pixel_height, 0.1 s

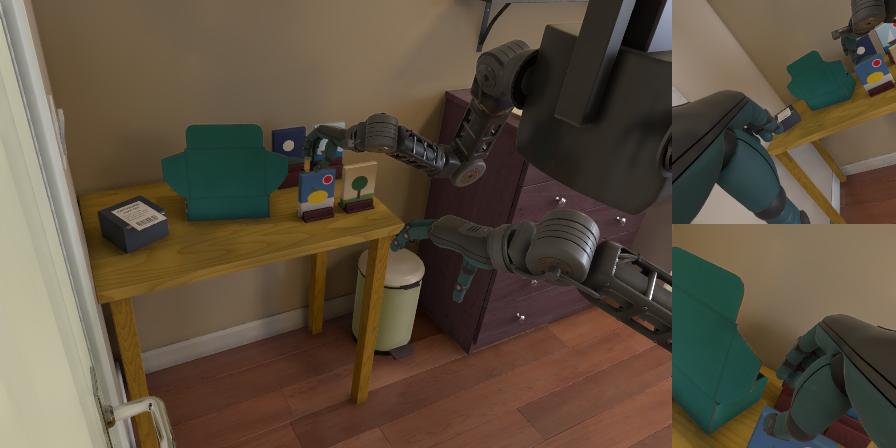R -22 561 1186, -46 87 17, -51 -42 75, 37, tips 15 21 125, 21 73 125, 4 73 125, -12 74 122. L 183 479 650, -30 91 28, 68 41 -61, 96, tips 15 12 123, 21 -106 124, 4 -106 125, -13 -107 122. Base. Camera 752, 4 53 85, 100 -7 0

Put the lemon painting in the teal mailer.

R316156189498519496501t500500500i500500500m500500500r500500500 L431266273t500500500i500500500m500500500r500500500 B500500500
